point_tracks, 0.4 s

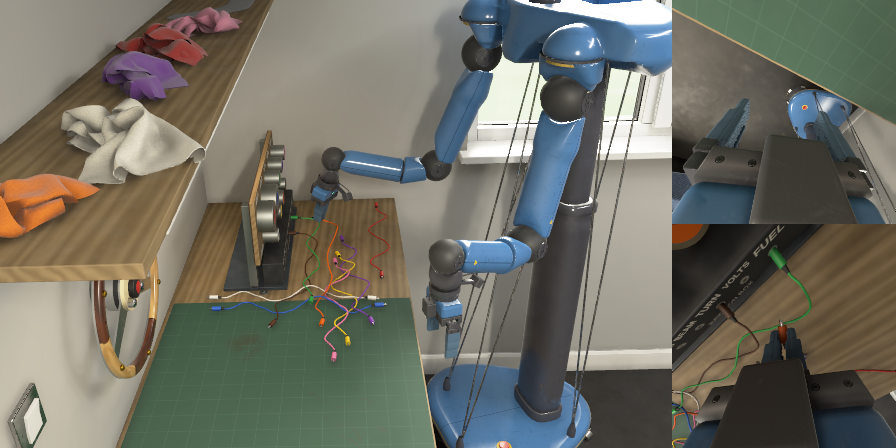R -55 -26 2194, -21 79 58, 50 -42 76, 11. L 245 265 1538, 3 88 48, -26 -45 85, 94. Base. Camera 1958, -3 -88 -48
0: (325.7, 185.4, 2.125)
1: (315.9, 217.1, 2.183)
2: (320.7, 213.3, 2.206)
10: (443.2, 294.6, 1.480)
11: (431.2, 323.1, 1.586)
12: (451.0, 352.8, 1.489)
base: (0.000, 0.000, 0.000)

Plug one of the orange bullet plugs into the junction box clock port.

0: (322.0, 173.2, 2.223)
1: (313.2, 204.9, 2.274)
2: (314.2, 202.3, 2.291)
10: (443.1, 294.6, 1.480)
11: (431.2, 323.1, 1.586)
12: (450.9, 352.7, 1.489)
